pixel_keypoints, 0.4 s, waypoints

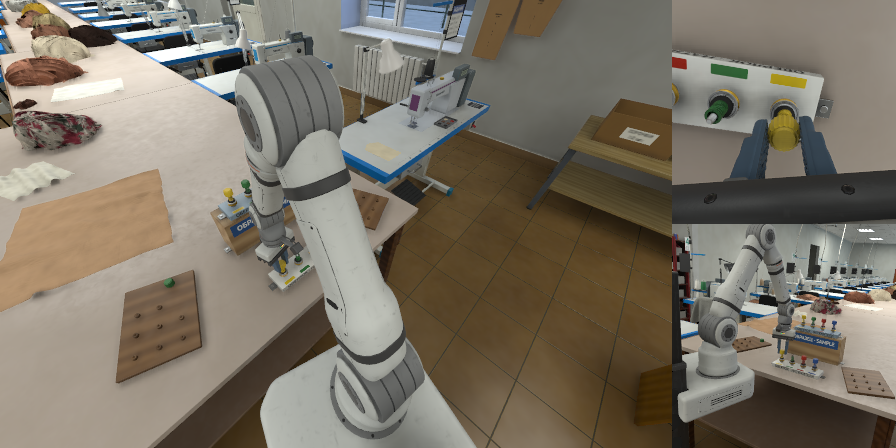R -170 125 777, 0 69 73, -51 62 -59, 26. Base. Camera 730, 0 -69 -73

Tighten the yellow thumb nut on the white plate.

R438521499452550502437567496 B500500500
